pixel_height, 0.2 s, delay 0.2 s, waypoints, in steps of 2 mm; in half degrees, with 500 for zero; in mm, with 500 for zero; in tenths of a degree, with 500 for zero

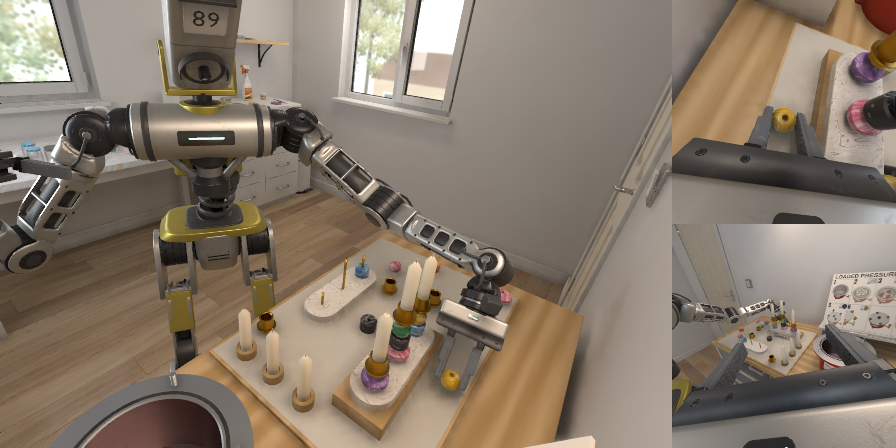R -429 211 464, 99 7 -9, -8 -13 -99, 110. L 239 499 400, -37 73 -57, -84 0 54, 31. Base. Camera 1372, 4 47 88, 100 -7 0

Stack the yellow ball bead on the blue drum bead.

R027180581 L462326472500499501490 B500500500
